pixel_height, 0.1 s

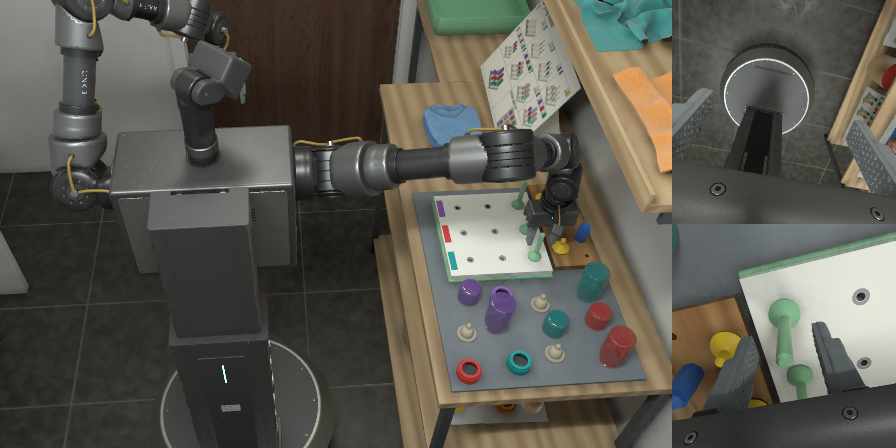R 521 1354 1106, 0 100 0, -100 0 -8, 46. L -261 1172 1384, 0 100 0, 100 0 9, 110. Base. Camera 1458, 2 76 64, 100 -2 0

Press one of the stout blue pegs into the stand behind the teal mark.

R544230134 L217097286 B500500500
